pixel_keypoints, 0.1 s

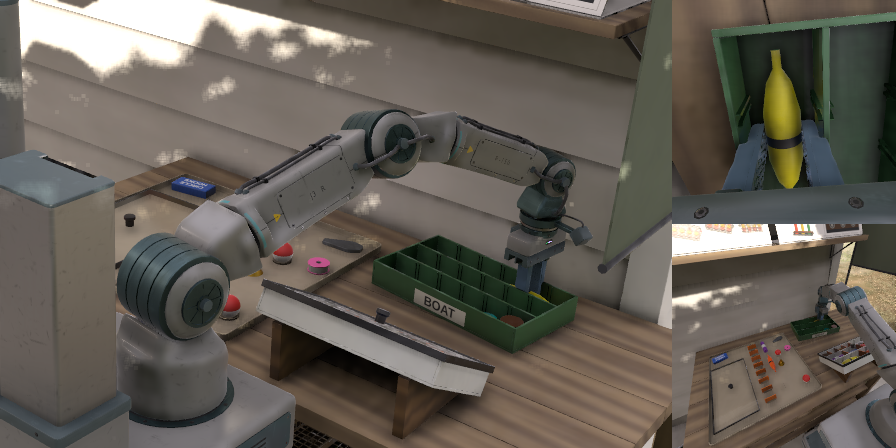R 329 119 1901, -8 91 41, -70 24 -67, 27. Base. Camera 895, 7 -91 -41

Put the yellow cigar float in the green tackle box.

R700507500696597499682606501 B500500500
